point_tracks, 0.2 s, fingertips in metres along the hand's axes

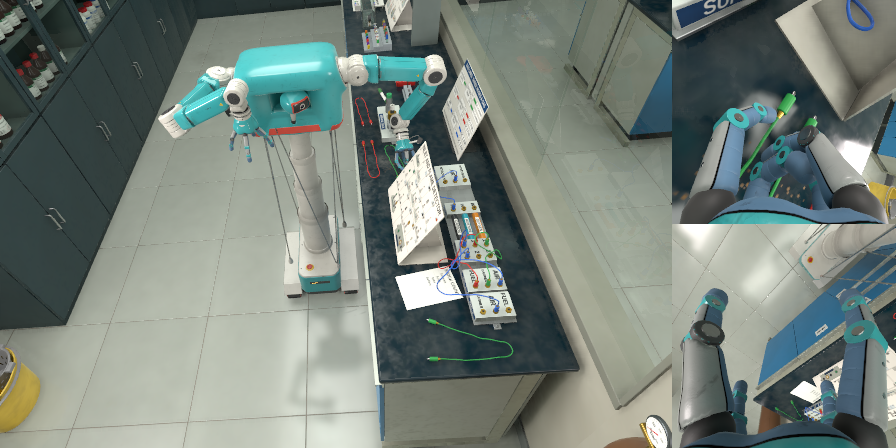R -301 -278 1545, 8 66 74, 100 -8 -4, 126, tips 0 -73 123, 72 0 123, 0 72 123, -72 0 123. L 328 -262 2001, 16 98 6, 7 5 -100, 0, tips 0 -18 96, 19 0 123, 0 17 68, -20 0 123. Base. Camera 2226, -8 -66 -74
0: (242.4, 116.6, 1.456)
1: (230.4, 146.9, 1.548)
2: (270.8, 143.3, 1.542)
3 thumb: (0.000, -0.073, 0.123)
4 index: (0.072, 0.000, 0.123)
5 middle: (0.000, 0.072, 0.123)
6 ring: (-0.072, 0.000, 0.123)
10: (402.0, 140.3, 1.994)
11: (406.5, 166.0, 1.991)
12: (405.5, 166.4, 2.011)
13 thumb: (0.000, -0.018, 0.096)
14 index: (0.019, 0.000, 0.123)
15 middle: (0.000, 0.017, 0.068)
16 ring: (-0.020, 0.000, 0.123)
base: (0.000, 0.000, 0.000)

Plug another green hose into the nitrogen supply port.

10: (402.3, 141.4, 1.992)
11: (406.8, 167.1, 1.989)
12: (405.8, 167.5, 2.009)
13 thumb: (0.000, -0.023, 0.085)
14 index: (0.020, 0.000, 0.123)
15 middle: (0.000, 0.018, 0.079)
